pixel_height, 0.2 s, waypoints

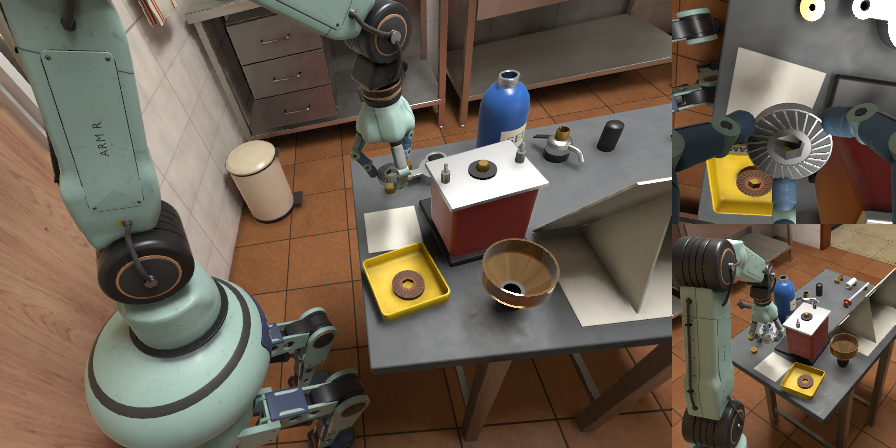R 12 446 516, -1 100 0, 98 1 -20, 51, tips 0 -30 146, 31 18 146, -31 18 146. Base. Camera 583, -15 73 66, 98 20 0

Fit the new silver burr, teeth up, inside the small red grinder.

R391150184500490501485t500519493i477487491m524486490
